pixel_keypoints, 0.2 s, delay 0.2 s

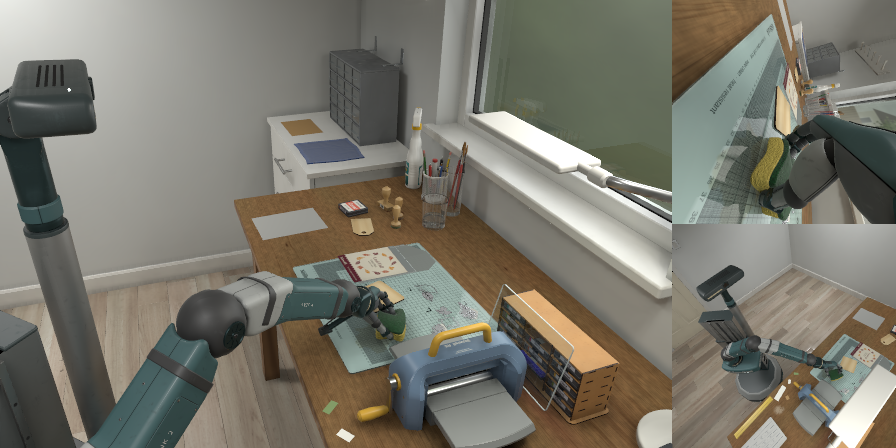R 119 228 1313, 57 68 46, 3 -58 81, 58, tips 14 8 124, 21 85 126, 4 78 124. Camera 851, -1 -88 -47

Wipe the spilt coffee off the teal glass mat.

R520573506549635511547607502t501507500i500493500m500501501
